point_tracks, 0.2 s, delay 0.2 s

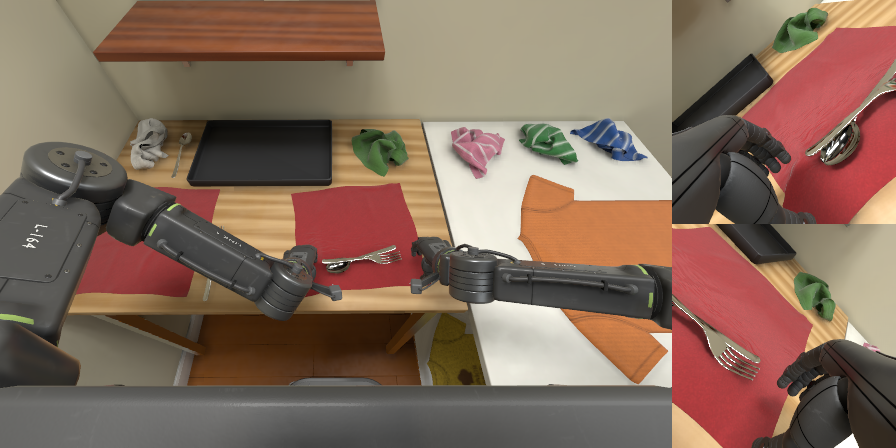R 188 91 645, 0 52 85, -11 -85 52, 48, tips 13 9 105, 17 69 105, 3 70 105, -10 70 102, -22 68 93. L -53 106 636, 8 51 86, 0 86 -51, 47, tips 13 -9 105, 18 -69 105, 3 -69 106, -10 -71 102, -23 -68 91. Base. Head 0 57. Camera 1504, 0 -54 -84
0: (434.7, 238.3, 0.543)
1: (422.8, 277.9, 0.628)
2: (414.9, 250.0, 0.663)
3: (0.013, 0.009, 0.105)
4: (0.017, 0.069, 0.105)
5: (0.003, 0.070, 0.105)
6: (-0.010, 0.070, 0.102)
7: (-0.022, 0.068, 0.093)
10: (301.0, 247.1, 0.533)
11: (310.2, 285.6, 0.619)
12: (311.6, 256.9, 0.653)
13: (0.013, -0.009, 0.105)
14: (0.018, -0.069, 0.105)
15: (0.003, -0.069, 0.106)
16: (-0.010, -0.071, 0.102)
17: (-0.023, -0.068, 0.091)
base: (0.000, 0.000, 0.000)
head: (-0.001, 0.999)

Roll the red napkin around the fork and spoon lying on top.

0: (427.0, 245.8, 0.560)
1: (415.5, 280.2, 0.649)
2: (409.7, 258.2, 0.676)
3: (0.013, 0.016, 0.105)
4: (0.017, 0.061, 0.105)
5: (0.003, 0.062, 0.105)
6: (-0.010, 0.062, 0.102)
7: (-0.024, 0.066, 0.091)
10: (303.5, 256.4, 0.548)
11: (311.3, 289.4, 0.638)
12: (312.3, 266.6, 0.665)
13: (0.013, -0.016, 0.105)
14: (0.018, -0.062, 0.105)
15: (0.003, -0.062, 0.106)
16: (-0.011, -0.062, 0.102)
17: (-0.023, -0.063, 0.091)
